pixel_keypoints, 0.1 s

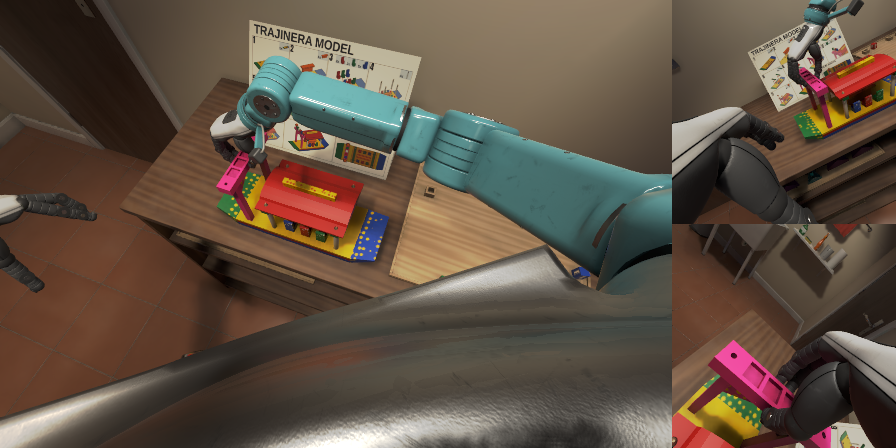R -193 -133 616, -2 42 91, -93 -33 13, 24, tips 16 27 124, 22 66 125, 5 66 125. L -415 36 451, 29 50 82, -27 86 -43, 96, tips 15 12 123, 21 -106 124, 4 -106 125. Base. Head -17 63. Camera 681, 0 -45 -89

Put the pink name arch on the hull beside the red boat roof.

R389340505413407505401401502t502521493i499486496m500493498 L132468500200588500251485500 E501499
